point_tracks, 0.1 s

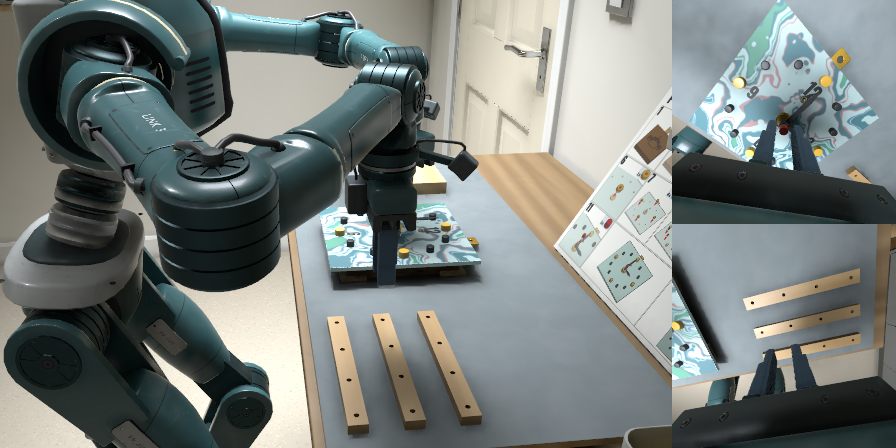R 56 52 801, 0 91 42, 11 42 -90, 21. L 94 -33 1061, 0 91 41, 60 33 -73, 21. Base. Camera 498, 0 -91 -41
0: (385.8, 171.3, 0.751)
1: (380.0, 259.1, 0.819)
2: (386.0, 275.7, 0.782)
10: (398.1, 127.5, 1.012)
11: (404.0, 206.1, 1.046)
12: (386.5, 198.0, 1.076)
base: (0.000, 0.000, 0.000)

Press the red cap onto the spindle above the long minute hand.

0: (385.7, 171.3, 0.751)
1: (380.0, 259.2, 0.819)
2: (385.9, 275.6, 0.782)
10: (396.6, 110.3, 0.999)
11: (404.3, 191.6, 1.029)
12: (383.4, 181.6, 1.068)
